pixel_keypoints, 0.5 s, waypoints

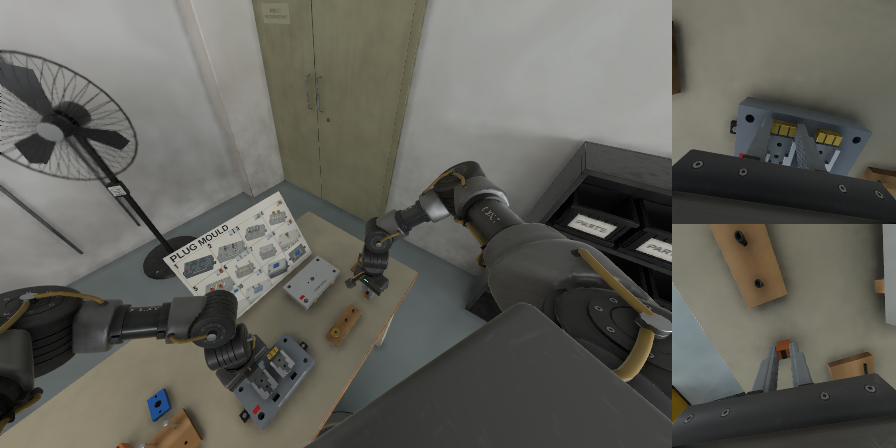R 116 248 808, 0 72 69, -70 -49 52, 17. L -223 402 610, 0 72 69, 63 -54 56, 32. Base. Camera 770, 0 -72 -69

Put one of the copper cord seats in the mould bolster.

R534569481533601488528596477 L401696472425700483404734468 B500500500
